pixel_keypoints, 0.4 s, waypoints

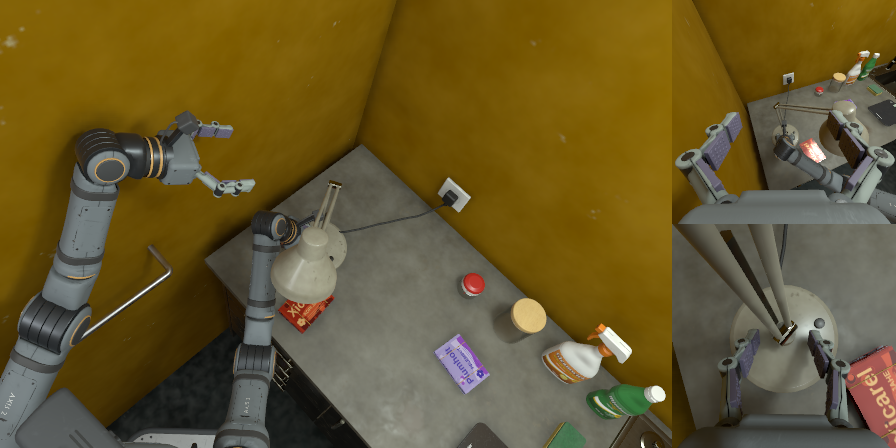R -59 48 1370, 43 20 88, 37 85 -38, 65. L -166 -116 875, 77 -8 64, 39 84 -37, 106. Camera 2197, 14 -45 -88

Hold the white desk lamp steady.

R457515498470503500485547499 L339400500
